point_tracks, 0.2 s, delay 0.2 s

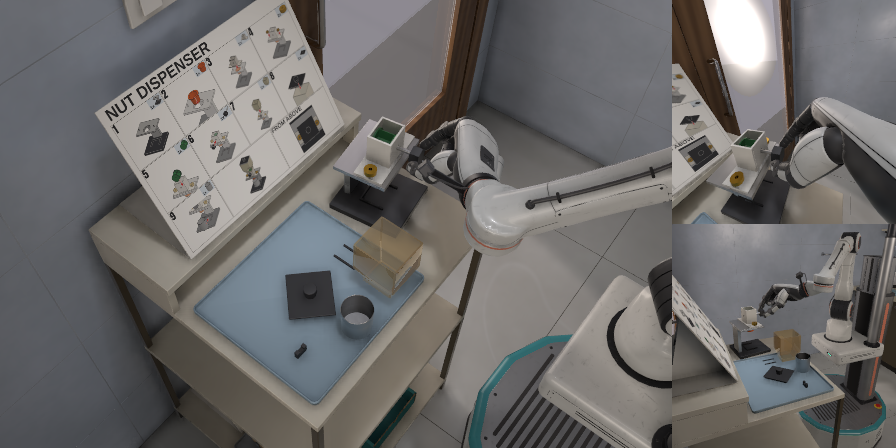R 154 -123 1280, -49 2 87, 48 -83 29, 15, tips 22 41 176, 21 90 178, 10 64 89, -15 61 79, -31 60 72. Camera 1138, 0 -59 -81
0: (464.9, 146.7, 1.175)
1: (416.8, 162.0, 1.275)
2: (425.7, 146.4, 1.285)
3: (0.022, 0.041, 0.176)
4: (0.021, 0.090, 0.178)
5: (0.010, 0.064, 0.089)
6: (-0.015, 0.061, 0.079)
7: (-0.031, 0.060, 0.072)

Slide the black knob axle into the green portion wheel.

0: (459.5, 144.6, 1.178)
1: (413.8, 156.6, 1.280)
2: (418.9, 147.7, 1.286)
3: (0.024, 0.059, 0.171)
4: (0.024, 0.074, 0.174)
